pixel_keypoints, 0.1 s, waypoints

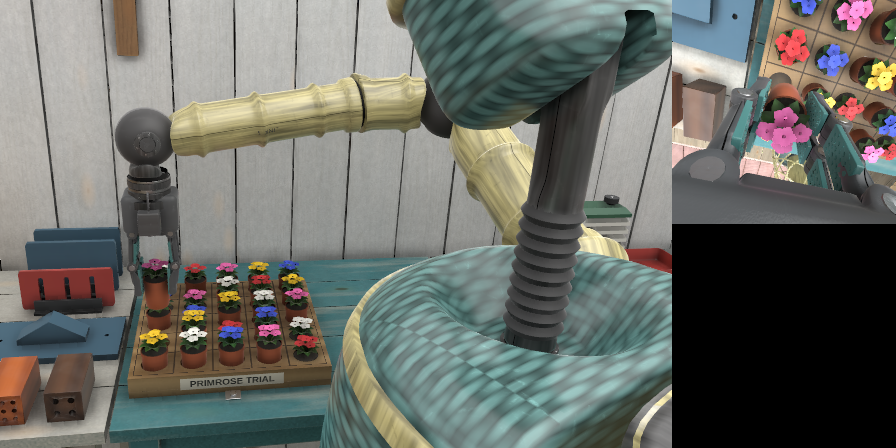R -288 87 1028, -4 92 38, 98 -3 18, 38. Base. Camera 1475, 5 -93 -37

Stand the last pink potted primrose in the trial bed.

R315500506302604505335602505 B500500500
